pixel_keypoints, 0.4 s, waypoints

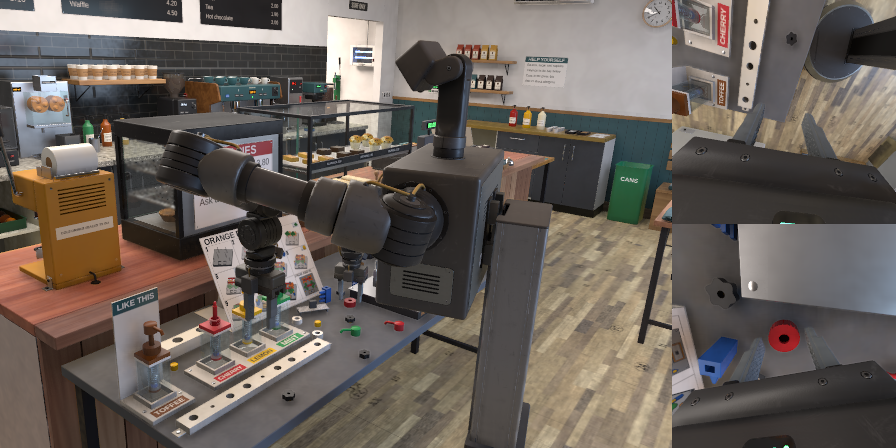R 50 261 1991, -4 96 29, 95 12 -28, 57. L -172 215 1276, -4 96 29, 82 20 -54, 53. Base. Camera 856, 3 -96 -29

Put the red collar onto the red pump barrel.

R514566502506611500520615503 B500500500
